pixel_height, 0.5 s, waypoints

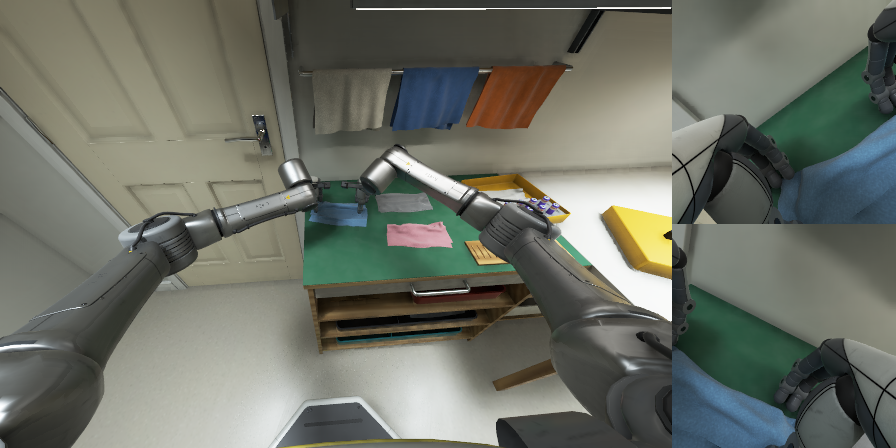R 87 548 640, -10 99 5, 9 -4 99, 42, tips 13 19 133, 25 77 135, 6 77 135, -11 78 131. L -70 548 644, 10 99 3, -7 4 -100, 41, tips 14 -20 134, 25 -77 136, 6 -77 136, -12 -77 132. Base. Head -4 45. Camera 566, 0 72 70, 100 0 0

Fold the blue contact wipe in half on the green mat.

R358205016500500500517t498489500i500507500m500508500r500508500 L316204015501500500514t499509500i500493500m500493500r500493500 B500500500
